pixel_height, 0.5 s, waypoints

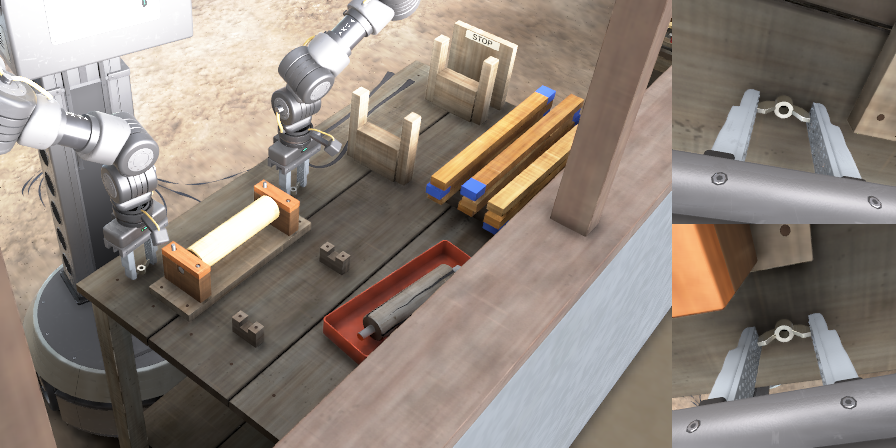R -296 1144 1125, 0 100 0, -59 0 -81, 41. L -23 1143 1370, 0 100 0, -63 0 -78, 41. Base. Camera 1164, 4 67 74, 100 -6 0

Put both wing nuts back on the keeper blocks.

R137220131500495500496 L291144131500494500495
